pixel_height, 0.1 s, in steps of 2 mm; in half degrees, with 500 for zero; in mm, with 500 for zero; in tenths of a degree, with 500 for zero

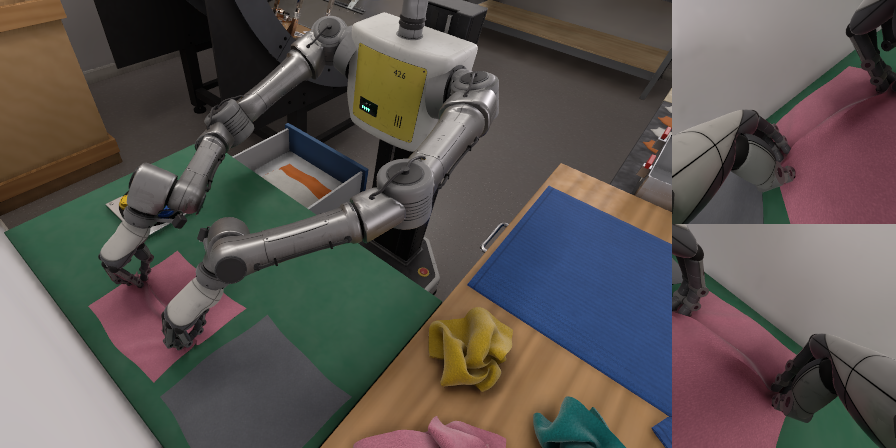R -405 757 535, -1 100 -1, -64 -2 -77, 0, tips 16 34 134, 25 49 134, 6 49 135, -11 46 60. L -251 757 416, -1 100 -1, 70 1 72, 18, tips 17 -40 134, 25 -76 135, 7 -72 135, -10 -44 71. Base. Camera 1593, 4 71 70, 100 -6 0

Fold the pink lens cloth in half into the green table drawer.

R136280417t500507498i499498499m501498499r500500500 L193330417500500500497t500498500i500500500r500500500 B500500500
